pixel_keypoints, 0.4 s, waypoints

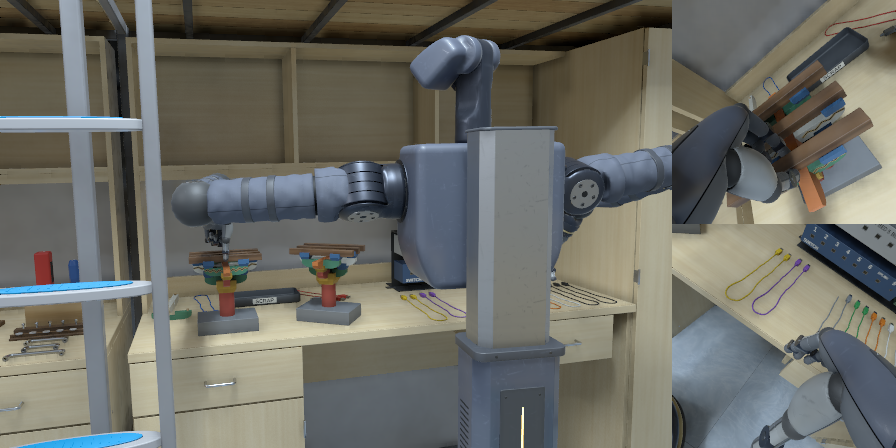R 551 141 1502, -16 98 -10, -40 3 92, 96, tips 15 -12 123, 21 106 124, 4 106 125, -13 107 122, -28 104 102. L -309 87 1526, 2 99 12, 24 11 -96, 5, tips 15 -34 125, 15 -62 126, 6 -44 71, -10 -40 62, -21 -39 56. Base. Camera 478, -2 -99 -11

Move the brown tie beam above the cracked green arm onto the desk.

R703511500 L393464497395529499394527494t500493498i501507498m500500497r500500498l500499498 B500500500
